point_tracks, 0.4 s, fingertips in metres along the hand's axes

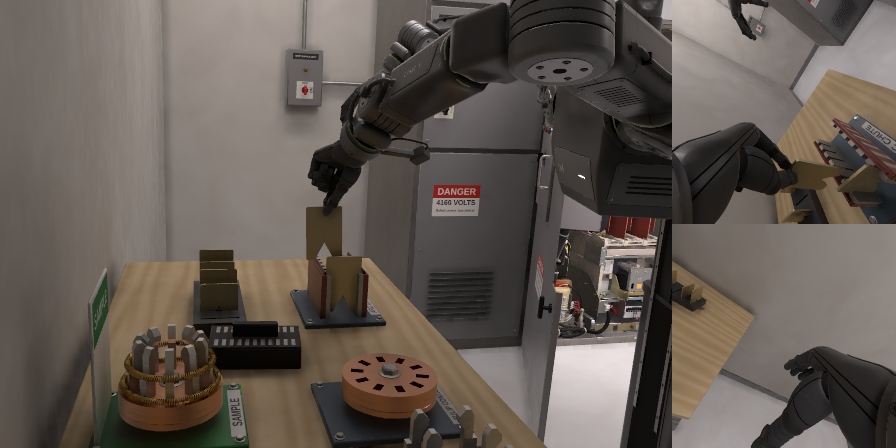R 69 -216 1359, -4 97 22, -100 -5 5, 81, tips 13 -10 103, 18 89 104, 3 90 105, -11 90 102, -24 88 86. L -15 -26 971, -39 90 18, 30 31 -90, 0, tips 13 -33 105, 15 -44 106, 5 -37 53, -8 -36 47, -18 -35 43. Base. Camera 1220, 4 -97 -22
0: (370.0, 65.3, 1.332)
1: (390.5, 123.8, 1.356)
2: (343.8, 121.7, 1.361)
3 thumb: (0.013, -0.010, 0.103)
4 index: (0.018, 0.089, 0.104)
5 middle: (0.003, 0.090, 0.105)
6 ring: (-0.011, 0.090, 0.102)
7 little: (-0.024, 0.088, 0.086)
10: (356.7, 133.5, 0.950)
11: (327.3, 207.8, 0.962)
12: (323.7, 204.1, 0.980)
13 thumb: (0.013, -0.033, 0.105)
14 index: (0.015, -0.044, 0.106)
15 middle: (0.005, -0.037, 0.053)
16 ring: (-0.008, -0.036, 0.047)
17 little: (-0.018, -0.035, 0.043)
base: (0.000, 0.000, 0.000)

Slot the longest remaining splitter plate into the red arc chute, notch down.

0: (370.0, 65.2, 1.332)
1: (390.5, 123.8, 1.356)
2: (343.7, 121.6, 1.361)
10: (374.5, 139.3, 0.959)
11: (345.6, 212.9, 0.971)
12: (341.6, 209.1, 0.990)
13 thumb: (0.016, -0.043, 0.102)
14 index: (0.016, -0.033, 0.102)
